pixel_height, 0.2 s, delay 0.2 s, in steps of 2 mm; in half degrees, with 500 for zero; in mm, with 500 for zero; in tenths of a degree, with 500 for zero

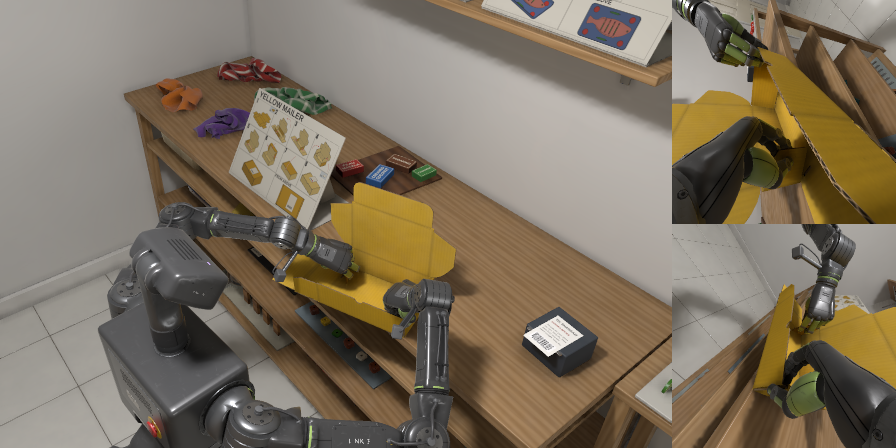R 156 1119 1081, 22 94 27, -71 -4 70, 8, tips 26 34 122, 22 56 122, 6 58 122, -10 42 56, -22 42 51. L 22 1140 1276, 34 77 54, -86 2 52, 0, tips 18 -44 121, 25 -58 125, 5 -53 123, -10 -43 56, -22 -42 51. Base. Camera 2022, 0 61 79, 100 0 0

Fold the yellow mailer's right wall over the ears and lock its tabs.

R402319445503498502492t496534483i500490496m499490495r499499501l501499501 L345272437499501502500t503473484i495520491m500512493r500500500l501501501 B500500500
